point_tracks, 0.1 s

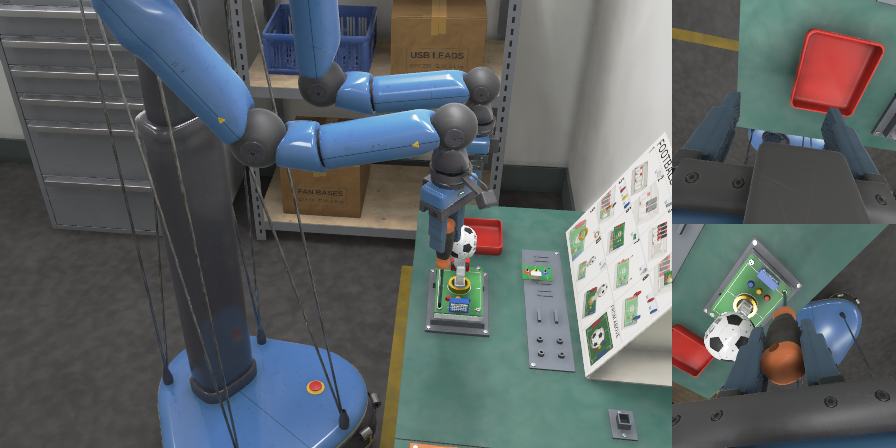R 192 25 1361, 2 80 60, -71 43 -56, 33. L 295 -95 1668, 3 80 60, -14 60 -79, 82. Base. Camera 1045, -3 -80 -60
0: (448.7, 180.2, 1.289)
1: (453.7, 230.6, 1.376)
2: (434.6, 244.0, 1.346)
10: (476.2, 130.4, 1.596)
11: (471.8, 192.4, 1.628)
12: (471.9, 166.1, 1.709)
base: (0.000, 0.000, 0.000)

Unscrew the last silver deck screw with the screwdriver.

0: (448.3, 181.5, 1.289)
1: (447.8, 235.9, 1.367)
2: (440.5, 240.9, 1.356)
10: (476.6, 130.7, 1.596)
11: (472.2, 192.7, 1.627)
12: (472.2, 166.4, 1.708)
